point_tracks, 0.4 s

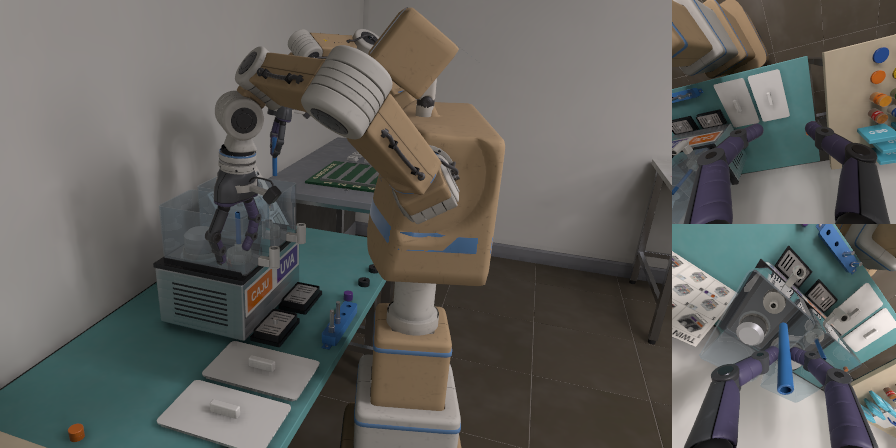R -176 -207 1556, -23 93 30, 31 36 -88, 9, tips 0 -13 145, 0 12 146. L -176 44 943, -11 91 41, -50 30 -81, 48, tips 0 33 146, 0 -32 146. Base. Camera 868, 3 -93 -37
0: (281.6, 109.3, 1.520)
1: (272.3, 149.6, 1.569)
2: (274.5, 152.0, 1.543)
3: (0.000, -0.013, 0.145)
4: (0.000, 0.012, 0.146)
10: (235.7, 183.4, 0.894)
11: (220.1, 255.1, 0.915)
12: (246.0, 241.6, 0.970)
13: (0.000, 0.033, 0.146)
14: (0.000, -0.032, 0.146)
base: (0.000, 0.000, 0.000)

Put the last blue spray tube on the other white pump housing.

0: (274.6, 133.3, 1.566)
1: (266.6, 171.6, 1.615)
2: (267.0, 173.6, 1.597)
3: (0.000, -0.006, 0.143)
4: (0.000, 0.003, 0.143)
10: (235.4, 183.4, 0.894)
11: (219.9, 255.2, 0.915)
12: (245.8, 241.6, 0.971)
13: (0.000, 0.033, 0.145)
